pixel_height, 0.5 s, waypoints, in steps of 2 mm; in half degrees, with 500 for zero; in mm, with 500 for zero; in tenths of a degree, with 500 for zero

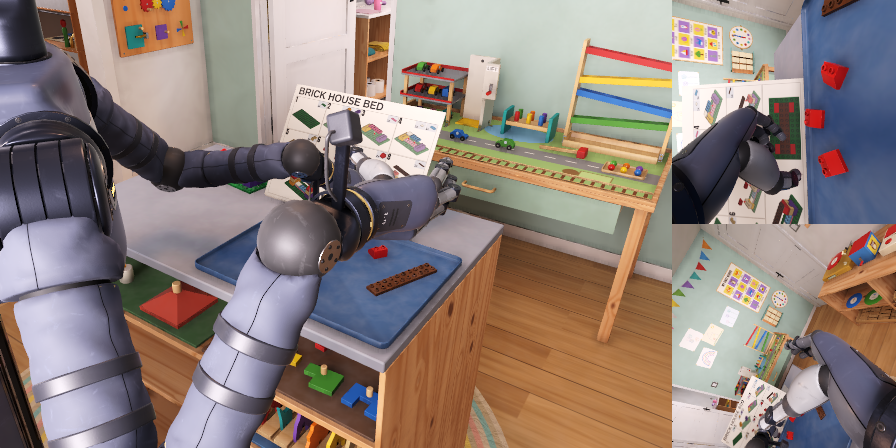R 77 247 623, 0 -3 100, 98 19 1, 96, tips 15 -12 123, 21 106 124, 4 106 125, -13 107 122, -28 104 102. L 23 561 1138, -11 78 62, -98 0 -18, 30, tips 15 -16 124, 15 -77 125, 7 -43 74, -10 -40 66, -21 -39 60. Base. Camera 1421, 1 47 88, 100 -2 0

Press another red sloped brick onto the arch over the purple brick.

R397159587500500500500 L379231420495475499501t500500500i500500500m500500500r500500500l500500500 B500500500
